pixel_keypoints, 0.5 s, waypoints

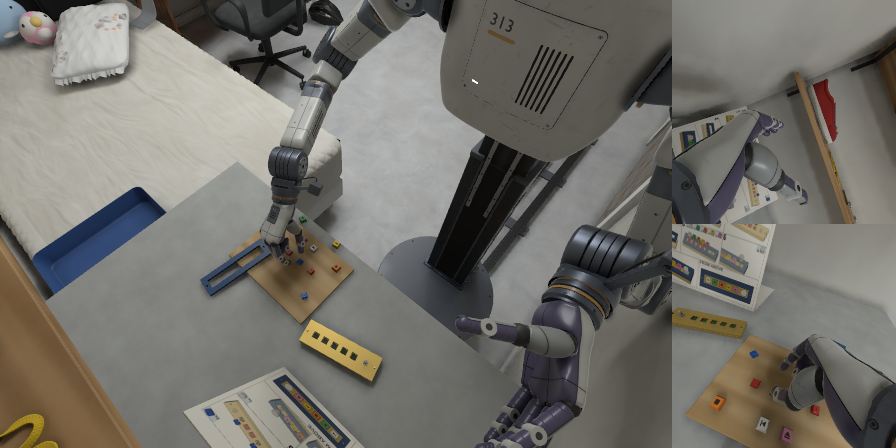R -101 76 899, 33 71 63, -66 64 -38, 15, tips 15 26 124, 15 68 125, 6 43 74, -10 40 67, -21 39 60. L 139 155 352, -98 9 -19, -14 -95 29, 96, tips 15 12 123, 21 -106 124, 4 -106 125, -13 -107 122, -28 -104 102. Base. Camera 1642, -3 -53 -85

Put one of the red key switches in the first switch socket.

R452510508478553507466570505t500500500i500500500m500500500r500500500l499500500 L751711501 B499500500
